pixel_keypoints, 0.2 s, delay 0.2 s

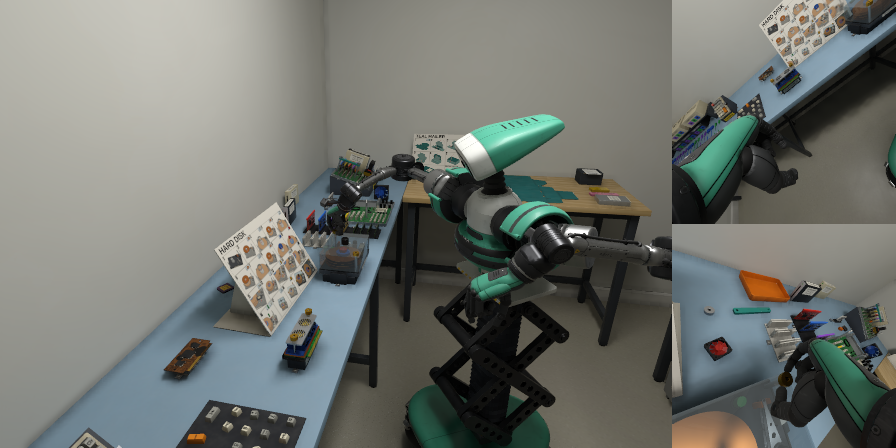R -3 39 1680, 3 93 36, -47 -31 82, 14, tips 17 27 107, 17 66 108, 7 45 62, -10 43 56, -22 42 51. L 320 205 925, 3 93 38, 97 7 -25, 21, tips 15 -22 125, 15 -72 126, 7 -43 74, -10 -40 66, -21 -39 60. Base. Camera 762, -2 -93 -37

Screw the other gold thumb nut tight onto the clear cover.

R497470500503513507492512494t499498500i499503499m500499510r500497507l500499506 L652566500654641501638638499t500500500i500500500m500500500r500500500l500500500 B500500500
